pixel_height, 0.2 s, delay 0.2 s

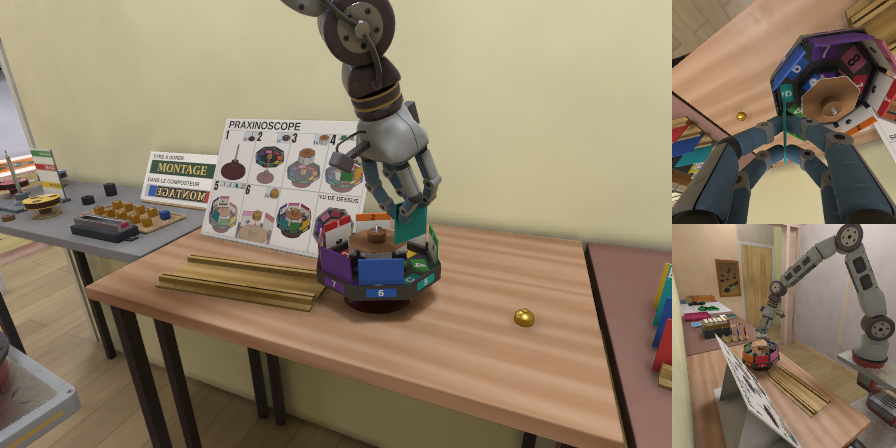R 96 193 539, 29 93 24, -61 -1 79, 0, tips 19 -5 146, 18 8 146, -18 8 146, -18 -6 146. Base. Camera 380, -2 37 93, 100 5 0

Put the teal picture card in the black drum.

R421209181500490497500t500511494i500482491m500482491r500518491
